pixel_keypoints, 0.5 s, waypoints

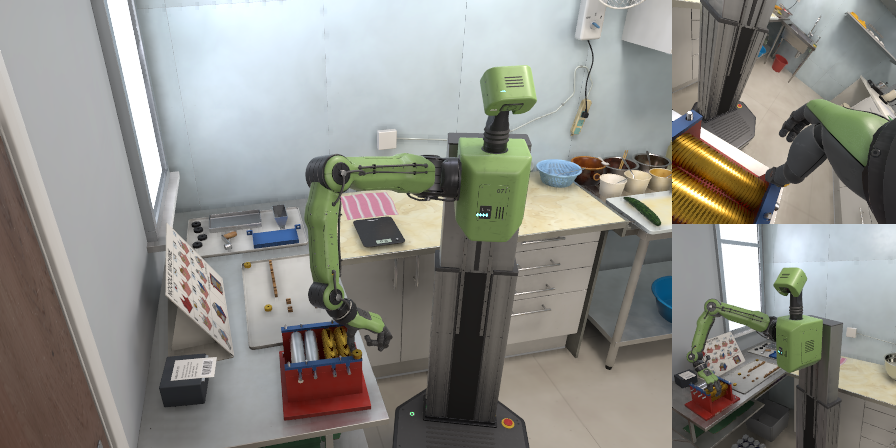R 82 318 1417, 3 87 48, 98 -13 16, 54, tips 18 10 125, 23 79 125, 7 79 125, -10 40 66. Base. Camera 1973, -3 -87 -49

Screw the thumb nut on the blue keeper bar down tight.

R542630496525688492549684495t494508499i500500500m500500500r500500500 B500500500
